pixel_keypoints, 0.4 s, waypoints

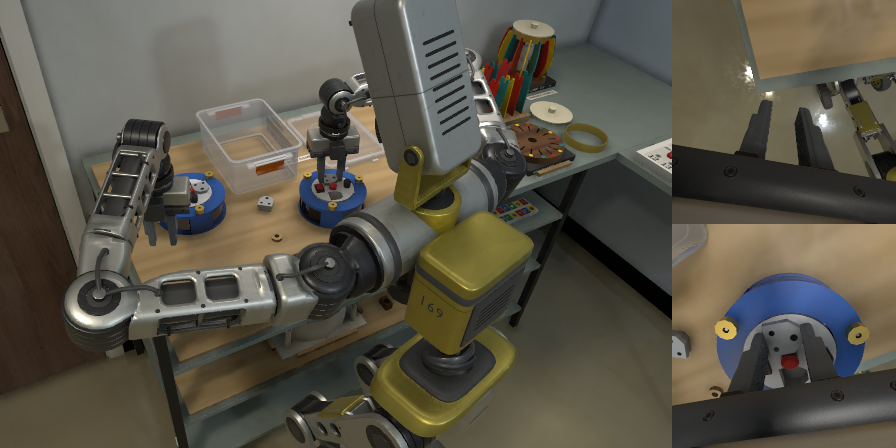R -14 -112 1329, -7 74 66, 96 -12 24, 33. L -311 24 1018, -8 74 67, 99 -3 15, 25. Base. Camera 1705, 7 -74 -66

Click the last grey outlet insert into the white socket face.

R497362501479429499507426502 L318440500 B500500500
